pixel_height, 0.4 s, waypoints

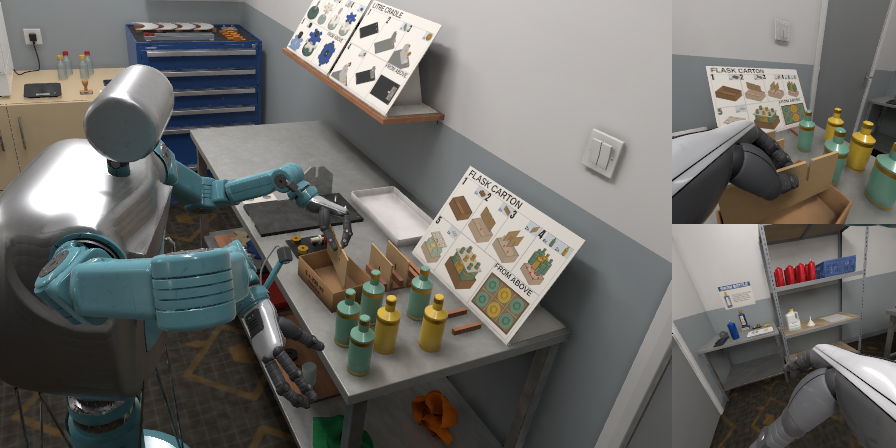R 16 651 668, 78 61 -9, -11 0 -99, 96, tips 15 -12 123, 21 106 124, 4 106 125. L 68 744 1203, 20 72 -67, -98 8 -20, 0, tips 15 -37 124, 21 -52 125, 4 -51 126. Base. Camera 872, 4 49 87, 100 -8 0

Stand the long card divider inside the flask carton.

R312369221500500499500 L337252106500487499500t499490497i500505498m500505497 B500501500
